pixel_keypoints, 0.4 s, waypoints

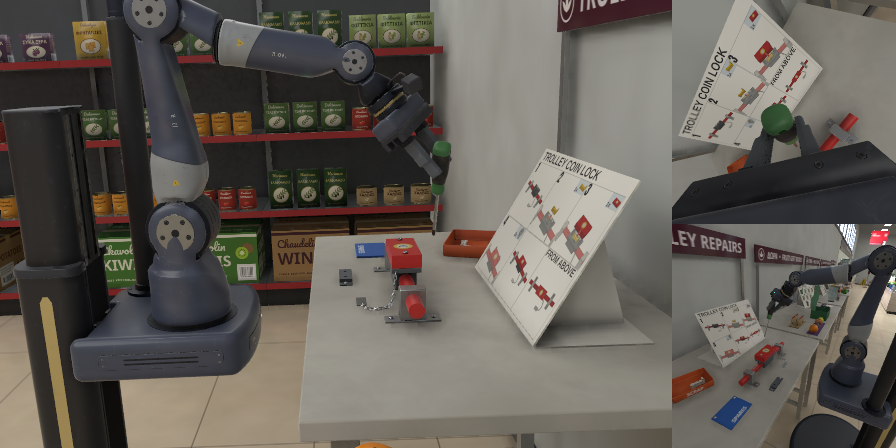R 177 -104 1078, 65 75 12, -51 55 -66, 33. Base. Camera 432, -4 -97 -23

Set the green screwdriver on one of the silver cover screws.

R521316611568376604567380619 B500500500
